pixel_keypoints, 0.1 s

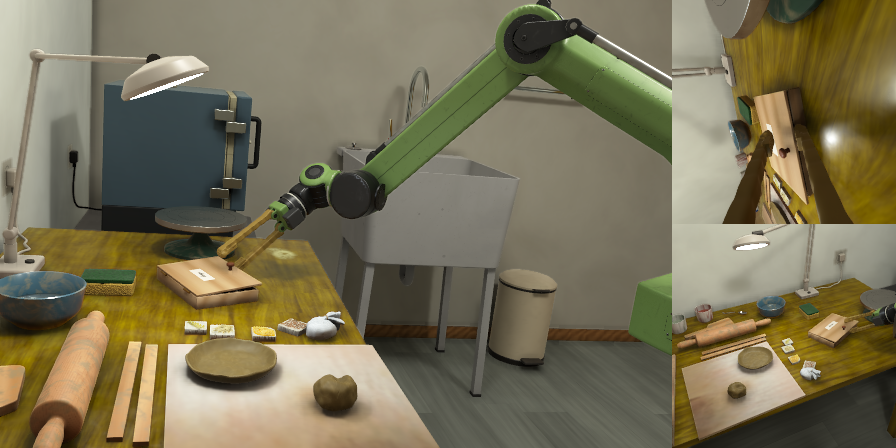R -217 72 1384, -71 61 -35, 39 75 53, 32. Camera 447, 10 -97 -22

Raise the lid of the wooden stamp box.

R435480493387519493399546493
